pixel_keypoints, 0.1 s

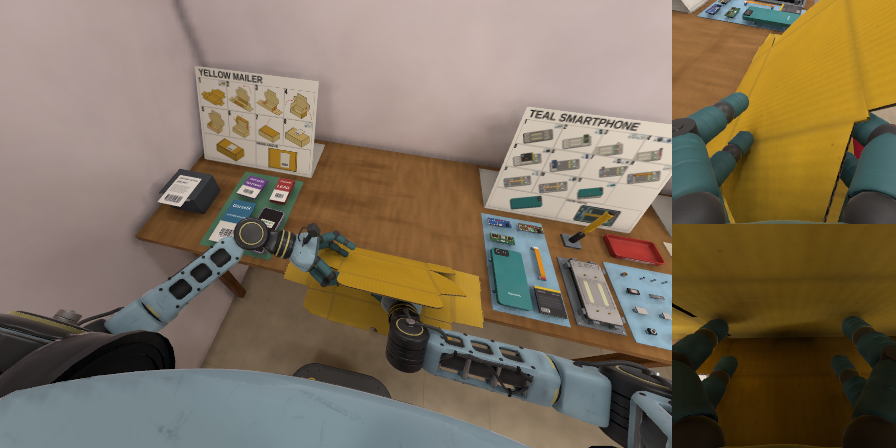R 160 149 632, 18 -25 95, -97 -20 13, 89, tips 17 -52 131, 19 53 131, -19 50 131, -19 -50 131. L 24 90 572, 90 31 30, -6 78 -63, 55, tips 19 36 131, 19 -35 131, -19 -35 131, -19 35 131. Base. Head 12 55. Camera 629, 1 -57 -82

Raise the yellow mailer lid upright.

R564626508580593508542579506t501501500i500497501m500501500r500499500 L465511504514550501512518506t500500500i500499500m500503500r500500500 B500500500
